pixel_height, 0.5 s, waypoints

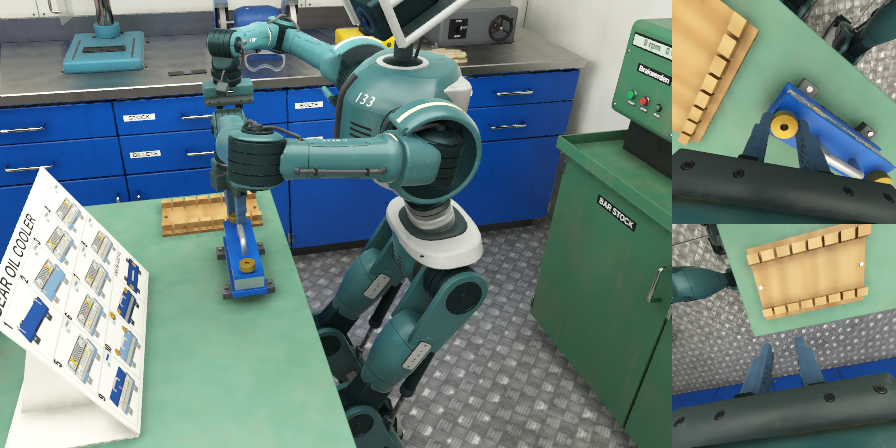R -240 572 1348, 0 100 0, -97 0 -26, 28. L -203 669 1120, 0 100 0, 59 0 -81, 30. Base. Camera 750, 1 52 85, 100 -2 0

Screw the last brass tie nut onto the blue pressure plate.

R230130178 L236215080500635500471 B500500500
